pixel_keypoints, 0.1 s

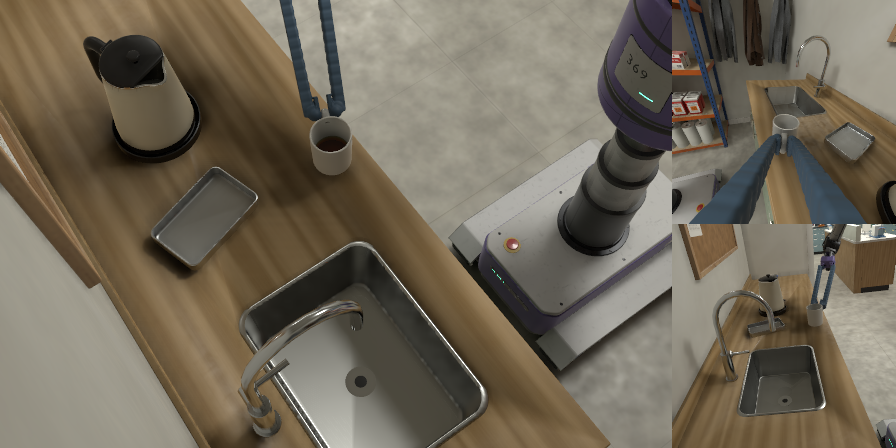R -24 -225 1540, 17 97 18, -98 19 -5, 13. Camera 1383, -3 -44 -90

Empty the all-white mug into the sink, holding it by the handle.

R479235474494330473484333473
